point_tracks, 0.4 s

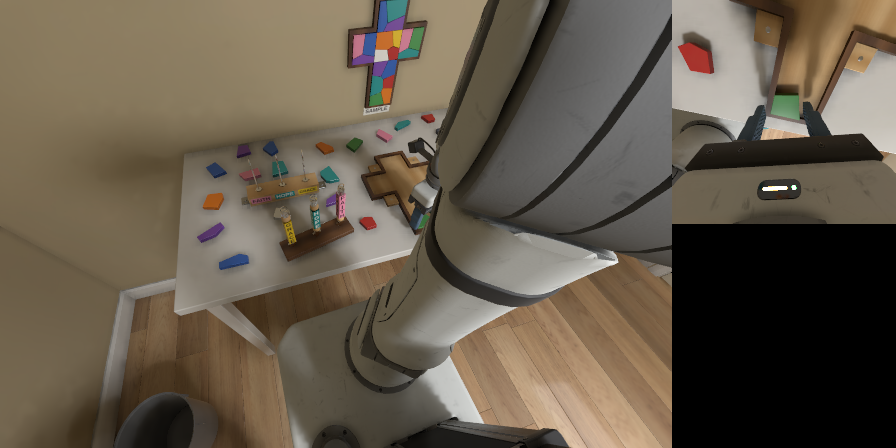R 207 -17 613, 0 57 82, 81 -48 33, 54. Camera 527, 0 -57 -82
0: (440.7, 179.7, 0.515)
1: (412.3, 223.4, 0.601)
2: (434.4, 208.7, 0.626)

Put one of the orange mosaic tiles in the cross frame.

0: (411.0, 151.2, 0.534)
1: (382.4, 194.2, 0.626)
2: (415.5, 187.9, 0.638)
